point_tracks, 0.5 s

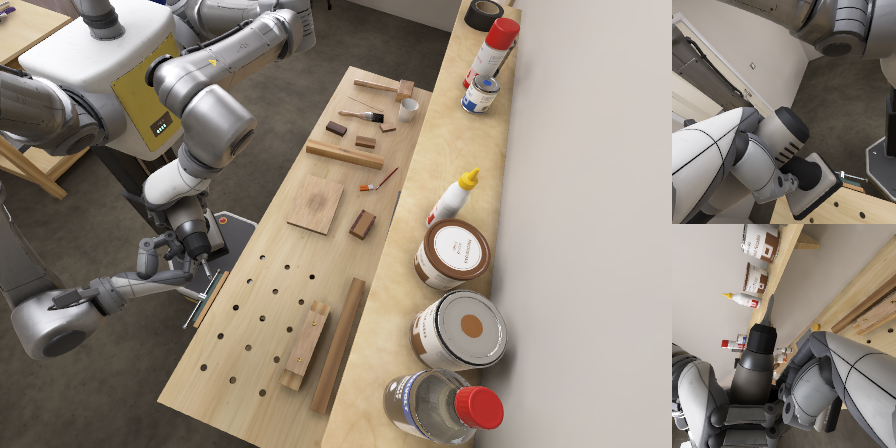R -270 7 569, 25 -90 35, 80 40 45, 0, tips 23 48 87, 18 56 136, 6 47 80, -11 43 71. L -286 -23 590, -11 48 87, 92 -28 27, 26, tips 14 -23 133, 27 -64 135, 6 -65 135, -11 -57 130. Camera 1054, 10 -48 -87
0: (157.8, 291.0, 0.526)
1: (182.1, 224.8, 0.564)
2: (193.1, 229.2, 0.573)
3: (0.023, 0.048, 0.087)
4: (0.018, 0.056, 0.136)
5: (0.006, 0.047, 0.080)
6: (-0.011, 0.043, 0.071)
10: (160.2, 171.5, 0.485)
11: (197.0, 207.6, 0.596)
12: (171.8, 214.2, 0.584)
13: (0.014, -0.023, 0.133)
14: (0.027, -0.064, 0.135)
15: (0.006, -0.065, 0.135)
16: (-0.011, -0.057, 0.130)

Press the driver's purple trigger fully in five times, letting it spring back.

0: (158.9, 286.2, 0.530)
1: (182.1, 220.6, 0.567)
2: (193.1, 224.8, 0.577)
3: (0.023, 0.049, 0.087)
4: (0.018, 0.049, 0.134)
5: (0.007, 0.047, 0.080)
10: (160.1, 171.6, 0.481)
11: (193.3, 209.6, 0.589)
12: (176.4, 214.0, 0.581)
13: (0.018, -0.064, 0.118)
14: (0.022, -0.044, 0.126)
15: (0.006, -0.053, 0.130)
16: (-0.011, -0.058, 0.130)
